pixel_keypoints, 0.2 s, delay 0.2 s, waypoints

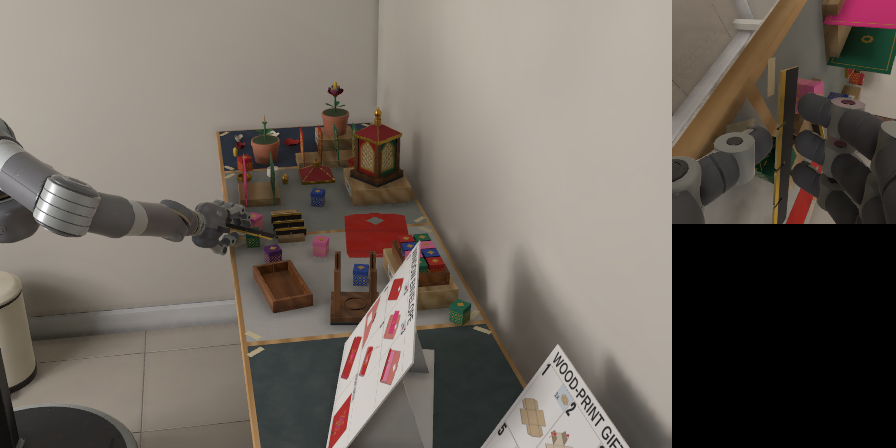R -265 12 2289, 42 7 91, 21 -98 -3, 16, tips 0 -21 176, 30 19 178, 0 19 178, -30 19 178. Base. Camera 1087, 0 -89 -45

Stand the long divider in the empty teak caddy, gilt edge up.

R375501505398518505402493504t500500500i500500500m500500500r500500500
